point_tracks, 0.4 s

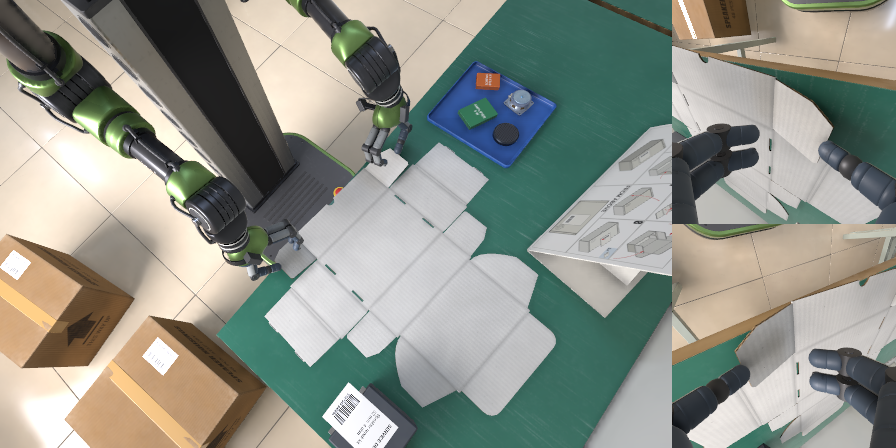R -101 66 840, 63 20 75, 58 -76 -29, 51, tips 0 -39 132, 12 29 131, -12 29 131. L 118 -149 890, 2 79 62, 68 -47 57, 52, tips 0 40 132, 12 -29 130, -12 -29 130. Base. Camera 846, -11 -32 -94
0: (243.7, 244.8, 0.750)
1: (279.6, 265.2, 0.851)
2: (297.5, 241.0, 0.830)
3: (0.000, -0.039, 0.132)
4: (0.012, 0.029, 0.131)
5: (-0.012, 0.029, 0.131)
10: (389.9, 107.6, 0.815)
11: (395.7, 152.6, 0.910)
12: (377.0, 164.2, 0.869)
13: (0.000, 0.040, 0.132)
14: (0.012, -0.029, 0.130)
15: (-0.012, -0.029, 0.130)
base: (0.000, 0.000, 0.000)

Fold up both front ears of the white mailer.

0: (251.6, 227.4, 0.724)
1: (291.9, 244.9, 0.822)
2: (305.2, 226.1, 0.803)
3: (0.000, -0.021, 0.127)
4: (0.012, 0.030, 0.131)
5: (-0.012, 0.030, 0.131)
10: (378.6, 108.3, 0.780)
11: (381.5, 158.0, 0.866)
12: (366.9, 166.3, 0.834)
13: (0.000, 0.021, 0.127)
